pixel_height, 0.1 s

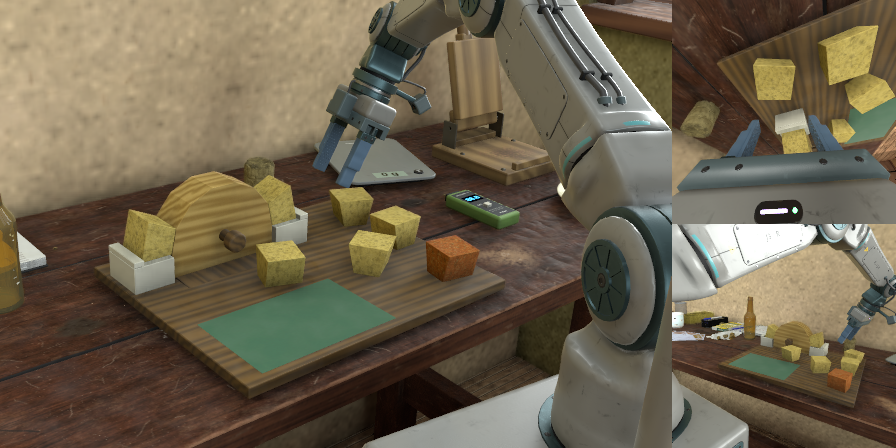R 17 461 1245, -38 90 -22, 45 -3 -89, 69. Camera 569, 2 40 91, 100 -5 0

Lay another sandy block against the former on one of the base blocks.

R345173097507510489500
